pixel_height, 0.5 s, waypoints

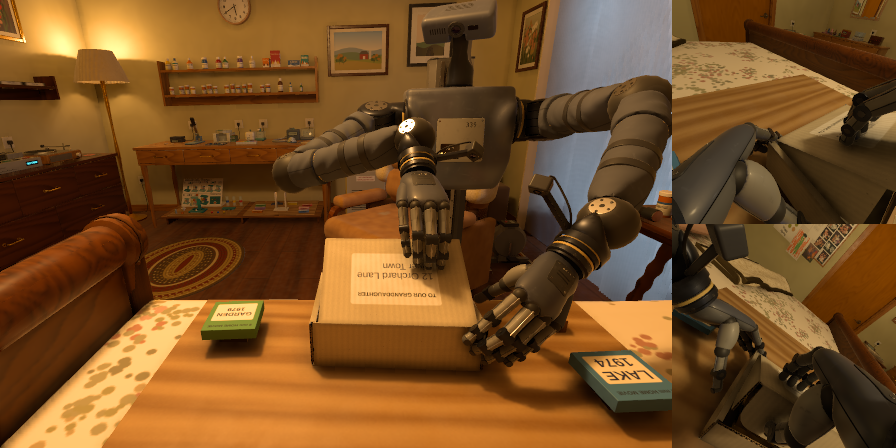R 144 230 509, -2 97 -24, -7 -24 -97, 54, tips 14 11 124, 21 80 126, 4 80 126, -12 80 122, -27 82 110. L 197 297 441, -64 71 30, 43 0 90, 96, tips 15 12 123, 21 -109 123, 4 -106 125, -13 -107 122, -29 -104 102. Base. Camera 362, -1 32 95, 100 2 0

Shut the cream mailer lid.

R430266111485500501483t501509500i499496499m500497499r500494500l500494500 L476317064500500500500t500500500i500507502m500500500r500500500 B500500500
